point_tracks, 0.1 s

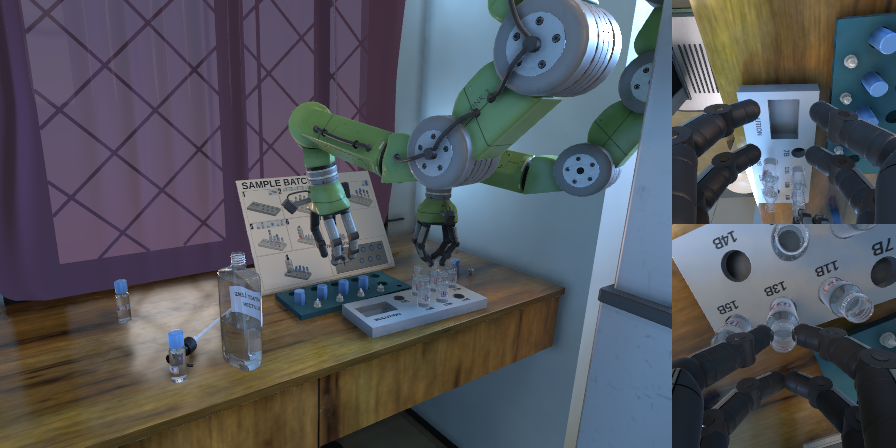R 237 84 1105, -2 97 24, -99 2 -16, 12, tips 18 -14 146, 18 14 146, -18 7 144, -18 -7 144. L 2 57 919, 18 93 33, -43 -23 87, 34, tips 18 25 147, 18 -25 147, -18 -25 146, -18 25 146. Base. Camera 1206, 1 -97 -25
0: (436.1, 209.2, 1.076)
1: (438.8, 257.3, 1.108)
2: (426.2, 257.7, 1.102)
3: (0.018, -0.014, 0.146)
4: (0.018, 0.014, 0.146)
5: (-0.018, 0.007, 0.144)
6: (-0.018, -0.007, 0.144)
10: (325.3, 194.9, 0.879)
11: (330.5, 247.5, 0.942)
12: (342.1, 255.0, 0.896)
13: (0.018, 0.025, 0.147)
14: (0.018, -0.025, 0.147)
15: (-0.018, -0.025, 0.146)
16: (-0.018, 0.025, 0.146)
base: (0.000, 0.000, 0.000)

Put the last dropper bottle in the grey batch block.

0: (436.3, 211.6, 1.076)
1: (436.2, 259.7, 1.107)
2: (428.4, 259.9, 1.104)
3: (0.018, -0.007, 0.143)
4: (0.018, 0.004, 0.142)
5: (-0.018, 0.006, 0.143)
6: (-0.018, -0.006, 0.143)
10: (325.3, 194.9, 0.879)
11: (330.5, 247.6, 0.942)
12: (342.0, 255.0, 0.896)
13: (0.018, 0.025, 0.146)
14: (0.018, -0.025, 0.146)
15: (-0.018, -0.025, 0.147)
16: (-0.018, 0.024, 0.146)
